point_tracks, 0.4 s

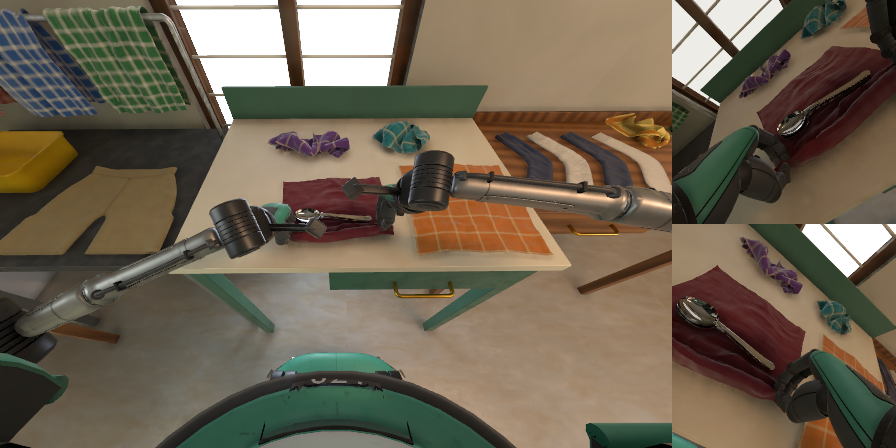R 110 3 509, 0 69 73, 0 -73 69, 0, tips 16 45 122, 24 55 124, 5 54 124, -10 43 56, -22 42 51. L -115 35 518, 0 58 81, 0 81 -58, 0, tips 17 -49 116, 22 -61 122, 6 -59 120, -10 -40 62, -21 -39 56. Base. Head 0 48. Camera 1303, 0 -58 -81
0: (393.6, 180.6, 0.422)
1: (384.2, 227.4, 0.502)
2: (382.9, 220.9, 0.516)
3: (0.016, 0.045, 0.122)
4: (0.024, 0.055, 0.124)
5: (0.005, 0.054, 0.124)
6: (-0.010, 0.043, 0.056)
7: (-0.022, 0.042, 0.051)
10: (273.9, 204.2, 0.420)
11: (284.9, 241.7, 0.512)
12: (286.0, 234.4, 0.524)
13: (0.017, -0.049, 0.116)
14: (0.022, -0.061, 0.122)
15: (0.006, -0.059, 0.120)
16: (-0.010, -0.040, 0.062)
17: (-0.021, -0.039, 0.056)
base: (0.000, 0.000, 0.000)
head: (0.001, 0.839)

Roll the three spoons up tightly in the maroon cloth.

0: (393.7, 180.5, 0.422)
1: (384.3, 227.3, 0.502)
2: (383.0, 220.9, 0.516)
3: (0.017, 0.058, 0.116)
4: (0.022, 0.048, 0.121)
5: (0.005, 0.047, 0.121)
7: (-0.021, 0.041, 0.051)
10: (274.3, 204.1, 0.424)
11: (285.2, 241.4, 0.516)
12: (286.3, 234.1, 0.527)
13: (0.018, -0.058, 0.114)
14: (0.022, -0.050, 0.121)
15: (0.006, -0.052, 0.119)
16: (-0.010, -0.041, 0.058)
17: (-0.021, -0.040, 0.053)
